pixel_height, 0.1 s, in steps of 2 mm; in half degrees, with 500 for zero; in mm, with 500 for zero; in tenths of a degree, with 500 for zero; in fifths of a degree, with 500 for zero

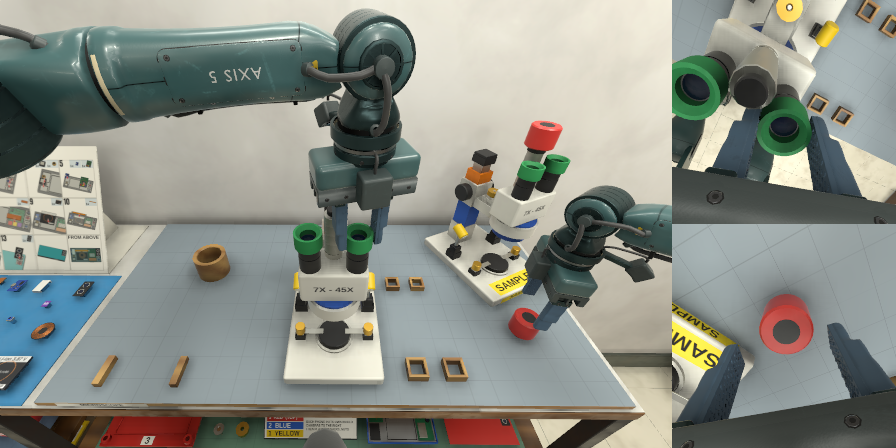R 362 444 339, 0 100 1, -24 1 -97, 67. L 30 247 298, 0 100 6, 97 -2 25, 37. Base. Head -2 38. Camera 1338, 0 61 79, 100 0 0

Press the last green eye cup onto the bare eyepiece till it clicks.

R535304446500500500500 L356239540499500500487 B500500500
